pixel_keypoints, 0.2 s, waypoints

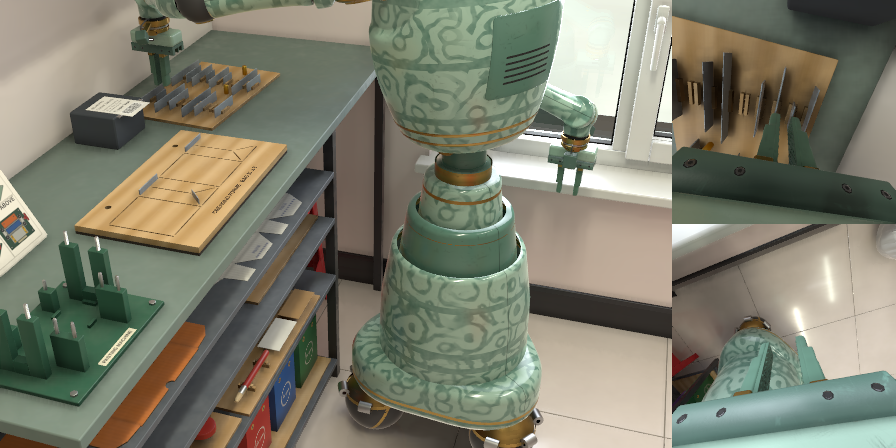R 586 -90 2247, 0 86 52, 92 21 -34, 30. L -406 -337 2074, 2 85 52, -92 -18 34, 12. Base. Camera 1652, -2 -85 -52

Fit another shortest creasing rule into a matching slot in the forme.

R735382500719443500739449500 L318214506319286506330289506 B500500500
